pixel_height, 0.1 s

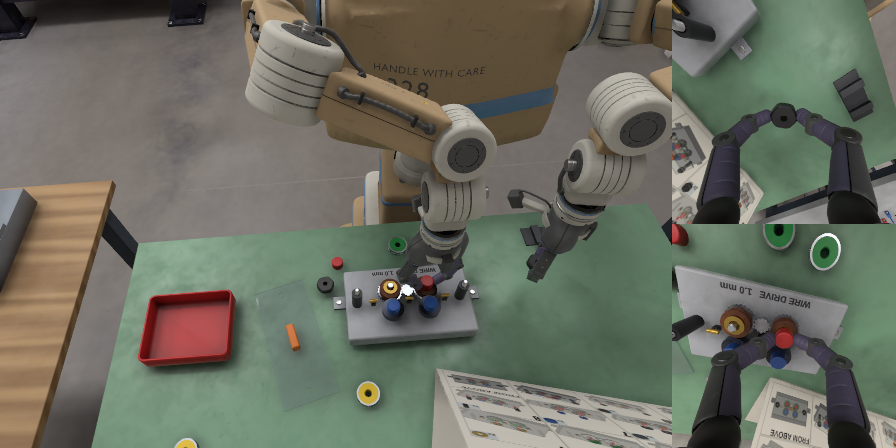R 125 662 332, 0 100 0, 97 0 24, 16, tips 0 -16 146, 0 17 146. L 310 643 354, 0 100 0, 50 0 86, 25, tips 0 21 146, 0 -21 147. Base. Camera 731, -4 82 56, 100 5 0

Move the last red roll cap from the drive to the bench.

R427278074500500500485t500514494i500480492 L537261088500500500485t500484495i500524490 B500500500
